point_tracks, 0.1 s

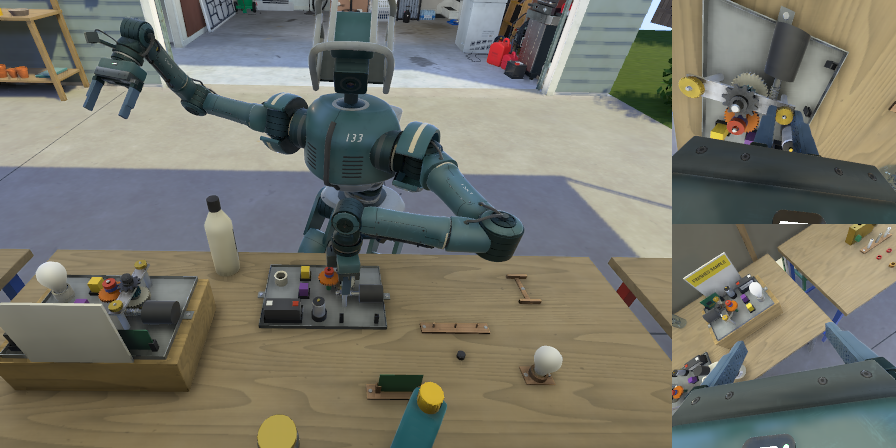R -561 -281 893, -31 94 -11, -91 -26 31, 110. L 22 149 889, -2 79 61, 11 61 -79, 22. Base. Camera 743, 2 -79 -61
0: (123.7, 63.8, 0.906)
1: (125.0, 112.3, 0.873)
2: (86.8, 103.6, 0.913)
10: (345.7, 247.0, 0.816)
11: (345.1, 290.7, 0.873)
12: (343.0, 277.9, 0.906)
base: (0.000, 0.000, 0.000)

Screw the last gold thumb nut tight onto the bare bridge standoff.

0: (123.7, 63.8, 0.906)
1: (124.9, 112.3, 0.873)
2: (86.8, 103.6, 0.913)
10: (345.6, 247.0, 0.816)
11: (345.3, 292.2, 0.869)
12: (342.6, 276.4, 0.910)
